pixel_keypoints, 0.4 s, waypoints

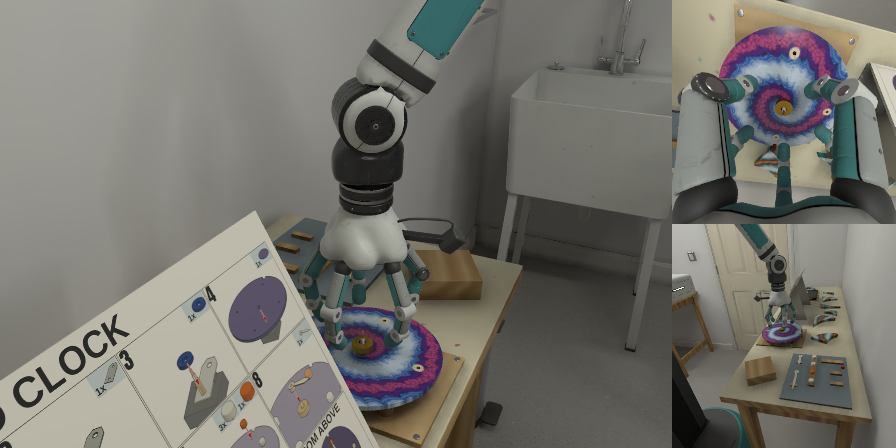R 33 113 769, 0 90 44, -93 15 -32, 90, tips 0 -59 147, 47 -15 147, 30 41 147, -29 39 147, -47 -15 147. Base. Camera 524, 1 -90 -43

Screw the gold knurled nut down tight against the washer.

R528504501543616513508657488t500517500i483506500m489484500r511484500l517506500 B500500500
